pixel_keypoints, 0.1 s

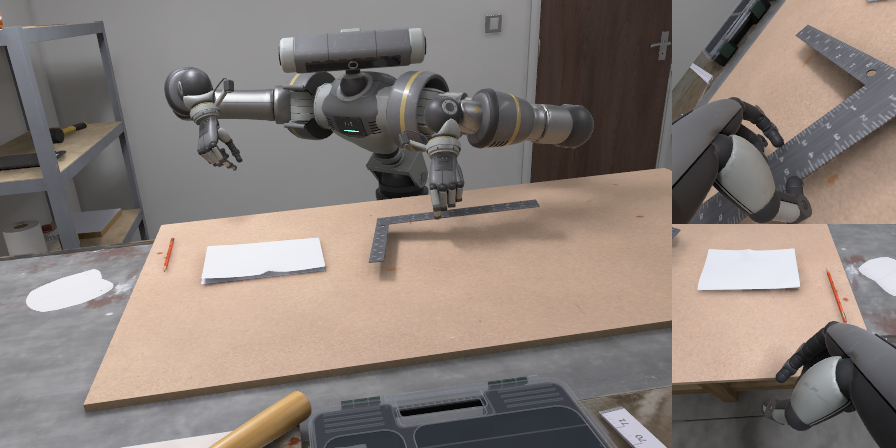R -229 -141 1262, 62 68 39, -25 64 -72, 9, tips 12 24 104, 13 55 105, 5 36 62, -8 34 55, -18 33 50. L 198 -16 1072, 8 93 36, 14 -37 92, 20, tips 15 -17 92, 15 -62 92, 5 -38 53, -8 -35 48, -18 -35 43. Camera 444, -7 -93 -37

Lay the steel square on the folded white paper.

R362348500403400502396413498t500500500i500500500m500500500r500500500l500500499 L580397499581484492581491505t502474487i504527483m500500500r500500501l500500500
